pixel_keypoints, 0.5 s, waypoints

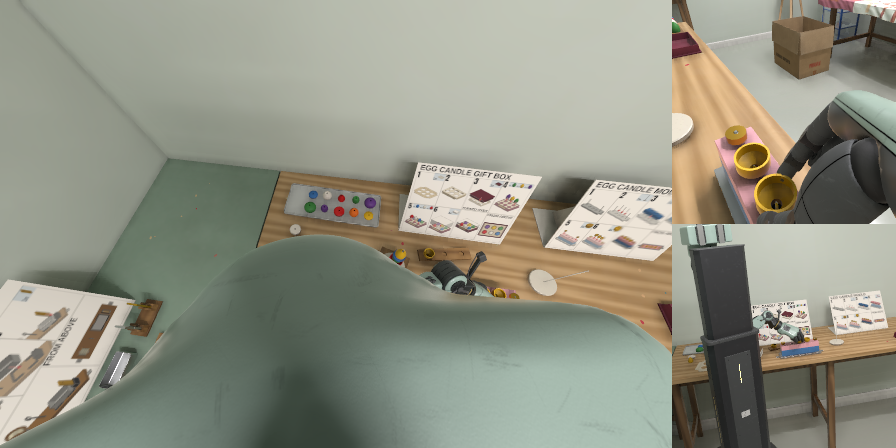R 496 235 753, 48 6 87, 56 74 -36, 21, tips 20 28 149, 20 81 150, 9 54 76, -13 52 67. Base. Camera 1684, 0 -44 -90

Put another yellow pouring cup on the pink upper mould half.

R650616491640593495652611490t500499500i500501500m500500500r500500500 B500500500
